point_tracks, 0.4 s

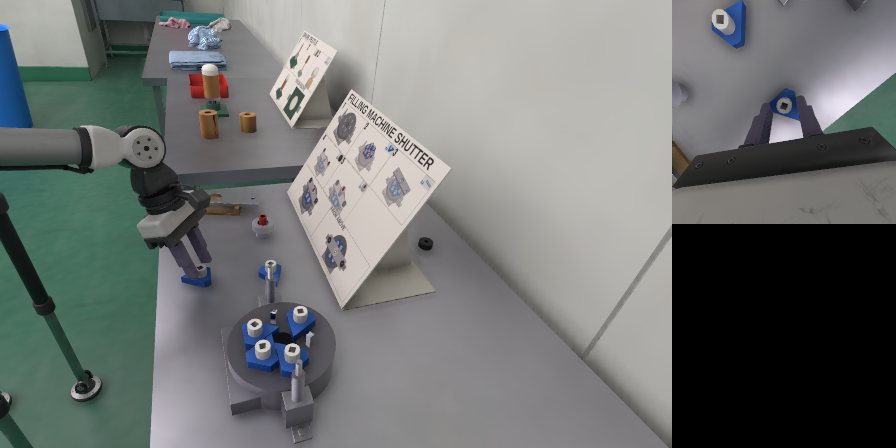R -248 72 692, 24 84 48, -22 53 -82, 34. Base. Camera 503, 8 -83 -56
0: (166.8, 205.2, 0.634)
1: (204.5, 254.0, 0.714)
2: (188.9, 272.6, 0.669)
base: (0.000, 0.000, 0.000)

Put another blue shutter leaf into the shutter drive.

0: (168.2, 207.8, 0.637)
1: (201.1, 261.7, 0.702)
2: (195.3, 268.7, 0.685)
